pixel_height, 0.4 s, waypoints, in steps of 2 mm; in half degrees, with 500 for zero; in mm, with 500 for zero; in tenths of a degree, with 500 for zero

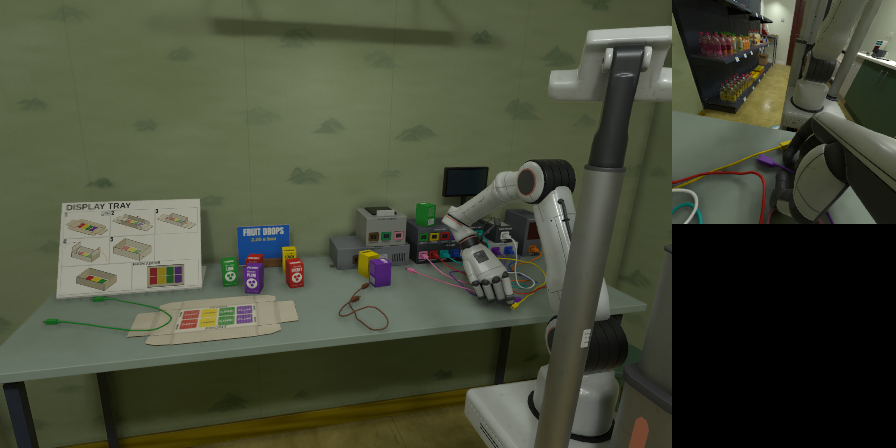R 533 573 1154, 42 91 0, 2 -1 -100, 7, tips 24 46 154, 25 87 157, 9 61 101, -14 58 90, -30 56 83. Base. Camera 1391, 0 27 96, 100 -1 0

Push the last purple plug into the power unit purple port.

R506300409498498500499t500501500i500500500m499500504r500499503l501500502 B500500500
